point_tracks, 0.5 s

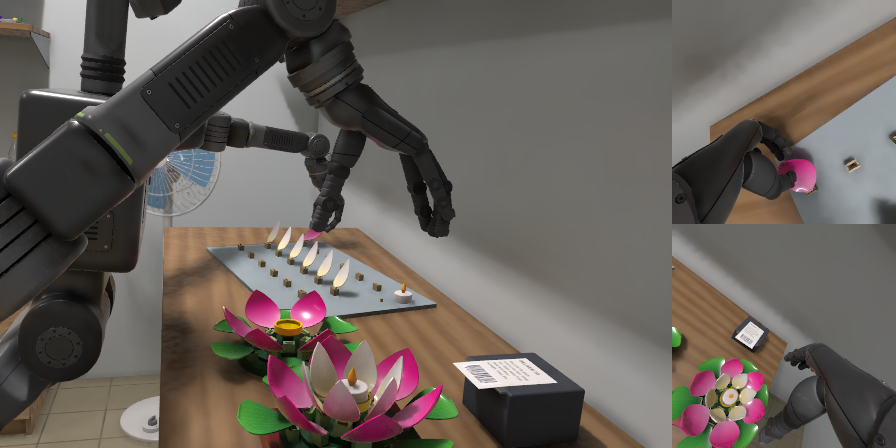R 41 -3 624, -6 98 20, 97 1 26, 96, tips 15 -12 123, 21 106 124, 4 106 125, -13 107 122, -28 104 102. L -40 3 1716, -37 93 3, -81 -30 -50, 22, tips 15 -29 124, 24 -65 125, 6 -65 125, -10 -41 66, -21 -39 60. Base. Camera 425, 6 -98 -21
0: (384.9, 99.4, 0.600)
1: (319.6, 219.3, 0.609)
2: (428.4, 220.7, 0.639)
3: (0.015, -0.012, 0.123)
4: (0.021, 0.106, 0.124)
5: (0.004, 0.106, 0.125)
6: (-0.013, 0.107, 0.122)
7: (-0.028, 0.104, 0.102)
10: (336.4, 184.0, 1.711)
11: (314.4, 222.0, 1.705)
12: (326.7, 226.5, 1.726)
13: (0.015, -0.029, 0.124)
14: (0.024, -0.065, 0.125)
15: (0.006, -0.065, 0.125)
16: (-0.010, -0.041, 0.066)
17: (-0.021, -0.039, 0.060)
base: (0.000, 0.000, 0.000)

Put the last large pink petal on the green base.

0: (384.8, 99.3, 0.600)
1: (319.4, 219.2, 0.609)
2: (428.2, 220.6, 0.639)
10: (336.3, 184.0, 1.711)
11: (316.3, 222.6, 1.709)
12: (324.7, 225.7, 1.723)
13: (0.015, -0.035, 0.124)
14: (0.024, -0.056, 0.125)
15: (0.006, -0.057, 0.125)
16: (-0.010, -0.041, 0.065)
